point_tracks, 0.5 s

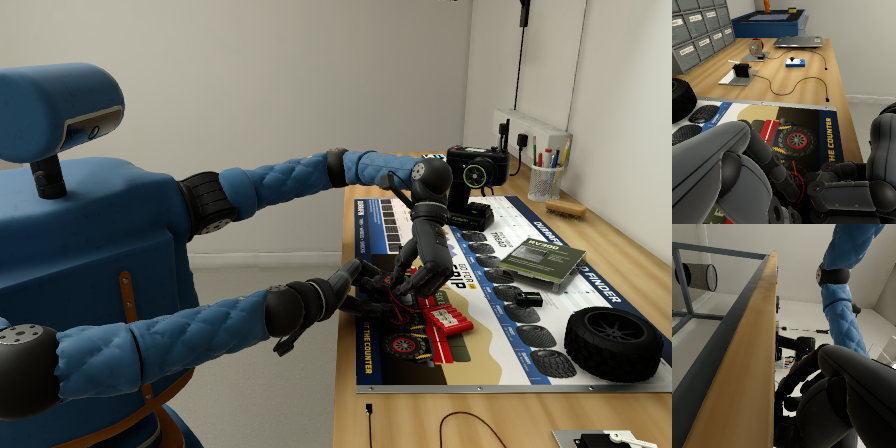R 90 132 787, 90 34 26, 4 -66 75, 10, tips 12 28 123, 25 65 125, 6 45 63, -14 42 57. L 110 122 770, -49 85 22, -44 -45 78, 6, tips 11 -19 124, 23 -38 120, 6 -45 64, -14 -43 56. Camera 1333, -3 -93 -37
0: (324.1, 278.0, 0.756)
1: (388.0, 306.9, 0.776)
2: (387.1, 293.0, 0.799)
3: (0.012, 0.028, 0.123)
4: (0.025, 0.065, 0.125)
5: (0.006, 0.045, 0.063)
6: (-0.014, 0.042, 0.057)
10: (438.8, 235.9, 0.744)
11: (396.3, 291.5, 0.780)
12: (404.8, 300.4, 0.760)
13: (0.011, -0.019, 0.124)
14: (0.023, -0.038, 0.120)
15: (0.006, -0.045, 0.064)
16: (-0.014, -0.043, 0.056)

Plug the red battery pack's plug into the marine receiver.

0: (324.9, 278.6, 0.754)
1: (388.9, 305.3, 0.777)
2: (388.3, 296.1, 0.792)
3: (0.019, 0.053, 0.115)
4: (0.023, 0.040, 0.115)
6: (-0.013, 0.042, 0.057)
10: (438.6, 234.6, 0.743)
11: (396.0, 290.2, 0.780)
12: (404.4, 299.1, 0.759)
13: (0.020, -0.037, 0.123)
14: (0.026, -0.075, 0.124)
15: (0.006, -0.044, 0.075)
16: (-0.014, -0.040, 0.066)
